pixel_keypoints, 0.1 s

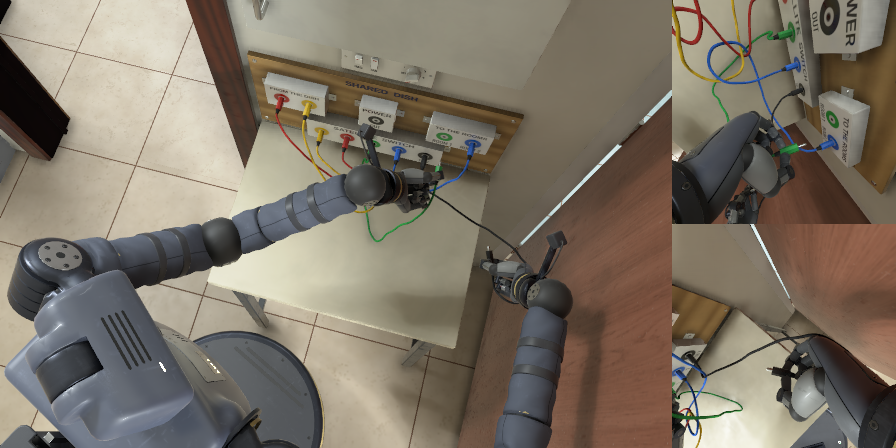R 296 74 1252, -70 -25 67, 67 10 74, 0, tips 16 39 103, 19 58 108, 7 45 63, -10 44 55, -22 42 51. L 211 -90 1243, 96 -13 25, 23 -16 -96, 0, tips 18 -36 106, 19 -57 107, 7 -45 63, -10 -43 56, -22 -41 51. Base. Camera 1368, 0 -31 -95

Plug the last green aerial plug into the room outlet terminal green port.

R700581500642553498649554502t507525480i507471476m500500500r500500500l500500500 L553429511608415515606418510t503474480i506525479m500500500r500501500l500500500 B500500500
